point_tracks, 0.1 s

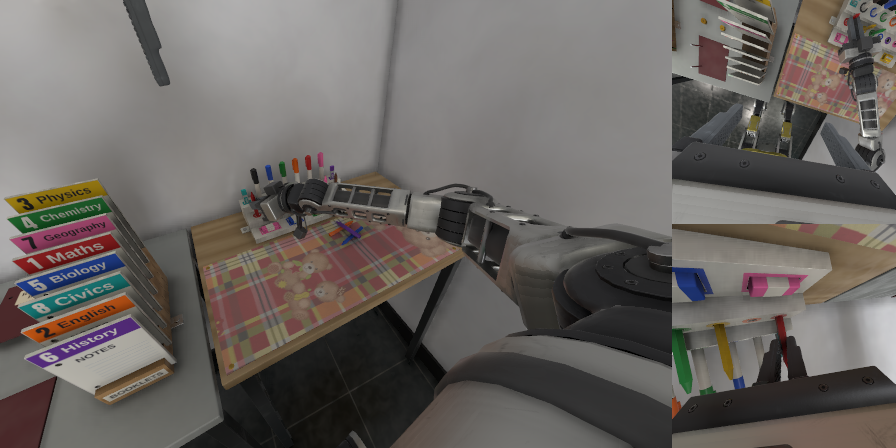R -209 -54 656, -79 2 61, -50 56 -66, 10. L -219 -124 210, 0 77 64, 81 -37 45, 110. Base. Head -36 40. Camera 459, 0 -77 -64
0: (286.5, 199.0, 0.582)
1: (260.1, 199.7, 0.665)
2: (252.1, 205.3, 0.646)
10: (-73.7, -180.3, 0.133)
11: (162.5, 68.8, 0.239)
12: (-37.3, 86.0, 0.181)
base: (0.000, 0.000, 0.000)
head: (-0.621, 0.698)

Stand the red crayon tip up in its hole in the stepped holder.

0: (287.0, 202.2, 0.588)
1: (260.4, 202.7, 0.670)
2: (253.2, 207.9, 0.652)
10: (-74.4, -181.1, 0.133)
11: (162.4, 68.7, 0.239)
12: (-37.7, 85.8, 0.181)
head: (-0.622, 0.696)
